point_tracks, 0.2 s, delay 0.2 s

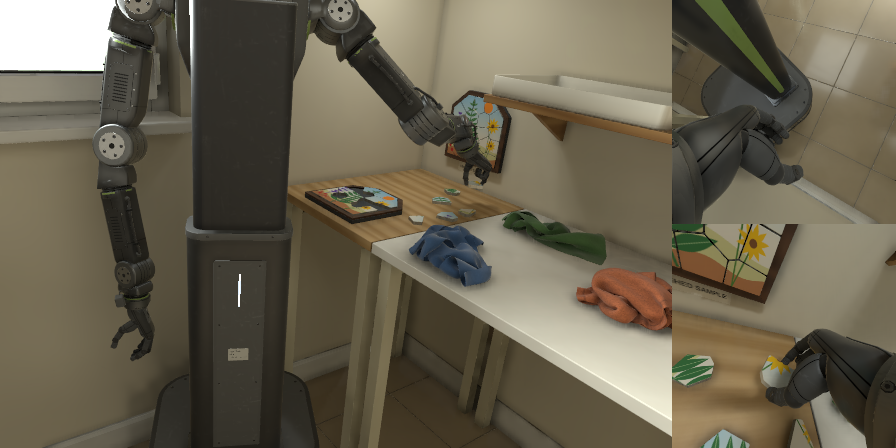R 425 -128 1674, -10 83 55, 99 4 12, 22, tips 13 15 104, 12 63 105, 6 37 53, -9 35 47, -18 34 43. L -508 304 1313, -64 76 10, -75 -58 -32, 40, tips 13 -13 104, 18 -66 105, 3 -66 106, -10 -66 102, -23 -68 92. Base. Camera 1335, 8 -93 -37
0: (483.0, 145.9, 1.608)
1: (466.9, 181.1, 1.671)
2: (480.1, 181.7, 1.676)
3: (0.013, 0.015, 0.104)
4: (0.012, 0.063, 0.105)
5: (0.006, 0.037, 0.053)
6: (-0.009, 0.035, 0.047)
7: (-0.018, 0.034, 0.043)
10: (154.2, 312.0, 1.301)
11: (113.1, 342.8, 1.304)
12: (134.9, 355.5, 1.323)
13: (0.013, -0.013, 0.104)
14: (0.018, -0.066, 0.105)
15: (0.003, -0.066, 0.106)
16: (-0.010, -0.066, 0.102)
17: (-0.023, -0.068, 0.092)
base: (0.000, 0.000, 0.000)

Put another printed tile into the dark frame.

0: (454.2, 146.6, 1.560)
1: (439.8, 183.0, 1.621)
2: (447.9, 182.9, 1.629)
3: (0.014, 0.025, 0.103)
4: (0.013, 0.054, 0.104)
7: (-0.018, 0.035, 0.043)
10: (154.2, 312.0, 1.301)
11: (113.1, 342.8, 1.303)
12: (134.8, 355.5, 1.323)
17: (-0.023, -0.067, 0.092)
